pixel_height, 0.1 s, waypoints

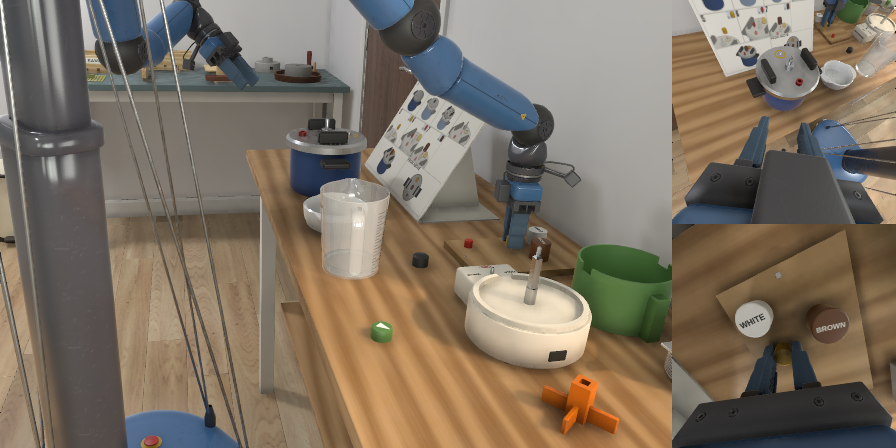R 365 457 1104, 0 100 0, 1 0 -100, 24. L -202 251 1521, 69 67 -28, -38 1 -93, 42. Base. Camera 488, 2 37 93, 100 -5 0

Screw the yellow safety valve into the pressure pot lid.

R512238030500501500476 L246080237500500500500 B500500500
